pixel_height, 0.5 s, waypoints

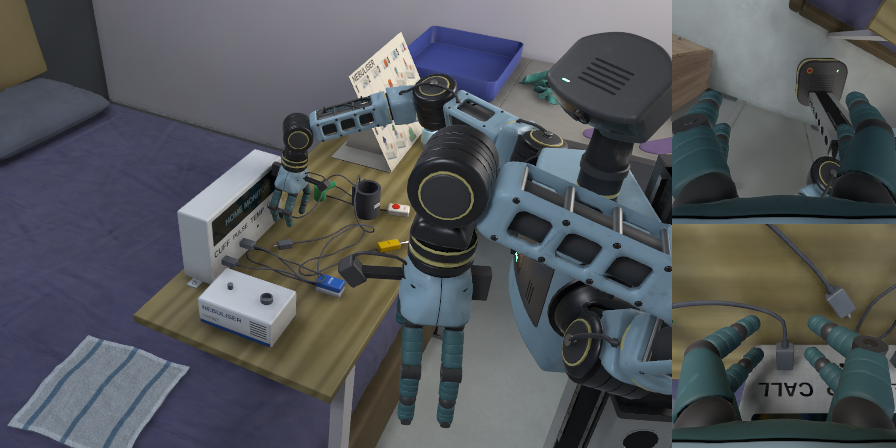R -75 881 1269, -9 100 4, -42 0 -91, 43, tips 19 -30 131, 19 30 131, -19 30 131, -19 -30 131. L 110 495 458, 0 100 0, 6 0 100, 112, tips 19 66 131, 19 -66 131, -19 -66 131, -19 66 131. Base. Camera 932, 2 58 81, 100 -4 0

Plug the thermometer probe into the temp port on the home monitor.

R292209070500479496488t500507500i500494500m500492500r500506500 L422358437500500500500
